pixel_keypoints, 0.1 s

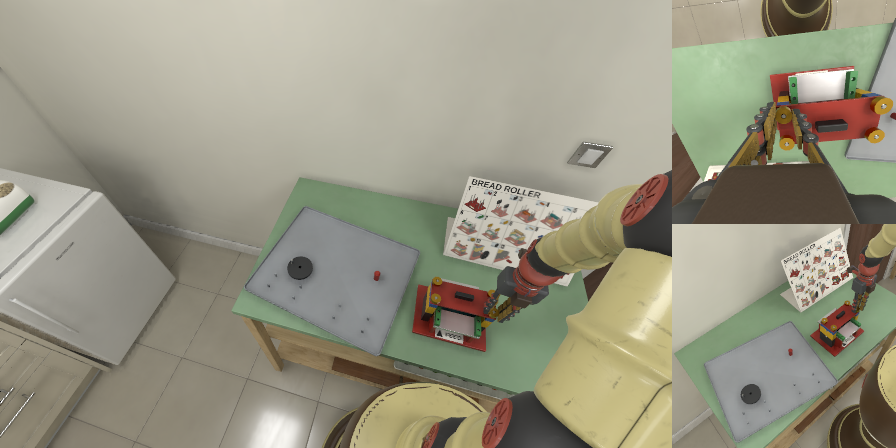R 434 234 838, 0 61 79, -95 -25 20, 25. Base. Camera 974, 0 -62 -79

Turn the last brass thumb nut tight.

R677599500668634496647621503 B500500500
